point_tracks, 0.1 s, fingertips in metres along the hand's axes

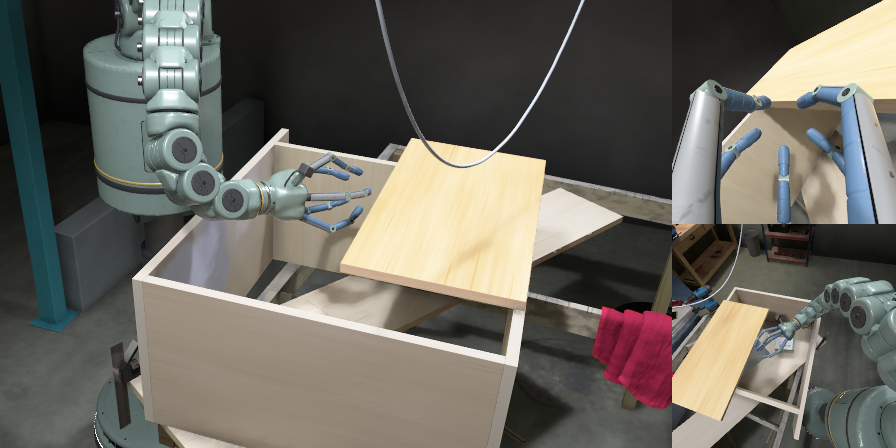R 34 -65 1446, 79 -9 60, -19 90 39, 59, tips 0 -36 191, 34 -11 191, 21 29 191, -21 29 191, -34 -11 191. Camera 1753, 5 -87 -49
0: (301.6, 193.4, 1.374)
1: (357.0, 169.8, 1.430)
2: (348.8, 207.7, 1.462)
3 thumb: (0.000, -0.036, 0.191)
4 index: (0.034, -0.011, 0.191)
5 middle: (0.021, 0.029, 0.191)
6 ring: (-0.021, 0.029, 0.191)
7 little: (-0.034, -0.011, 0.191)

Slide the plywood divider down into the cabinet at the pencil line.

0: (303.1, 193.4, 1.374)
1: (358.5, 169.7, 1.430)
2: (350.2, 207.9, 1.462)
3 thumb: (0.000, -0.035, 0.191)
5 middle: (0.022, 0.030, 0.191)
7 little: (-0.035, -0.011, 0.191)
